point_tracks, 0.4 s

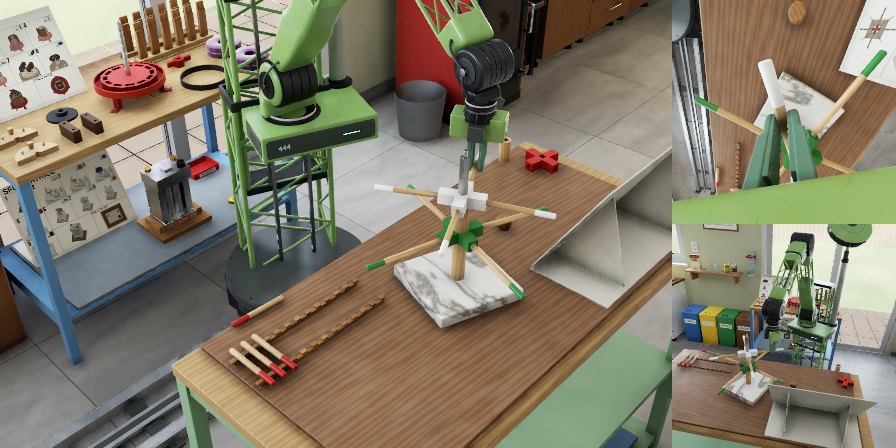R 295 -113 1728, 3 81 58, 94 17 -29, 11. Base. Camera 1972, -4 -81 -58
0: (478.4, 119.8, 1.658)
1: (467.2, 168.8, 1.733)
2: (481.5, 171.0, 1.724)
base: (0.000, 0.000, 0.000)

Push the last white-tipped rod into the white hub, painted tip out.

0: (477.5, 121.6, 1.652)
1: (468.8, 171.2, 1.724)
2: (478.2, 172.6, 1.719)
